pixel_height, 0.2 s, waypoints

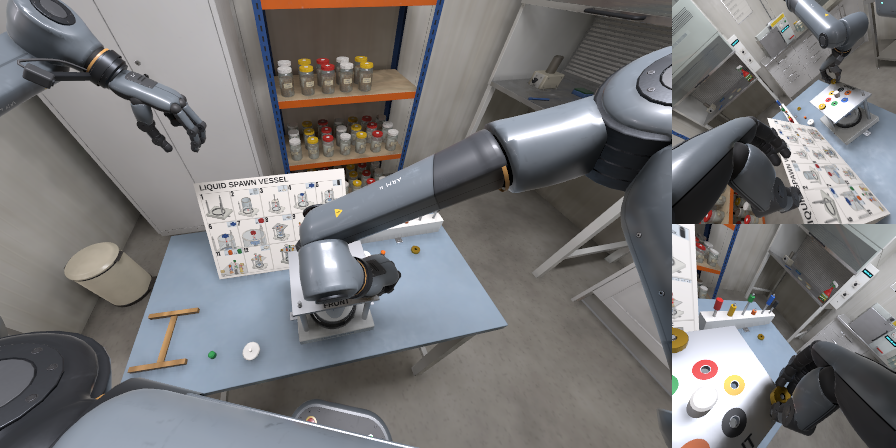R 75 471 239, 5 100 2, 83 -5 55, 19, tips 17 29 123, 25 65 125, 6 65 124, -14 43 56. L -330 260 461, 0 100 0, -99 0 -16, 40, tips 16 -18 123, 26 -75 125, 6 -75 125, -13 -40 67. Base. Head 10 48. Camera 671, 0 74 67, 100 0 0

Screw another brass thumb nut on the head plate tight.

R370286200500555499485t504531487i499483494m500485494r500500500 L180143411500500500501t500501500i500500500m500500500r500500500 B500500500
